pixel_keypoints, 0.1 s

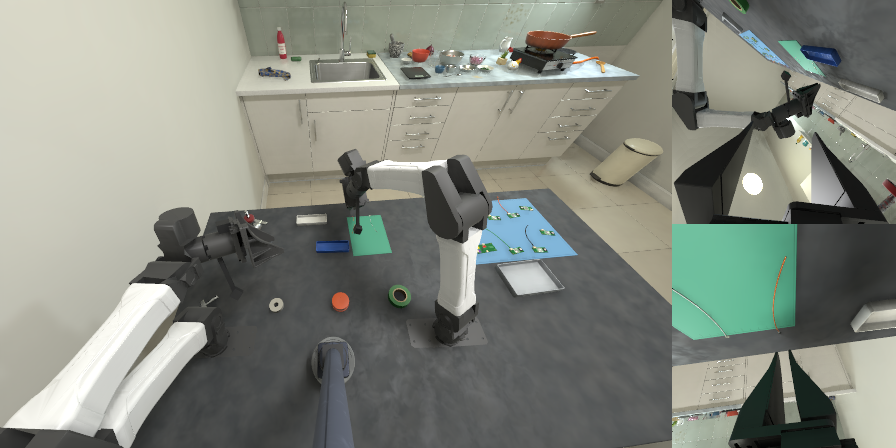R 59 -58 821, -11 10 99, -98 15 -12, 13. L -157 54 570, 85 -27 45, -52 -32 79, 75. Camera 1440, 0 -63 -77

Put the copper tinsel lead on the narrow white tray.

R522467505520474506509477504 L387554500
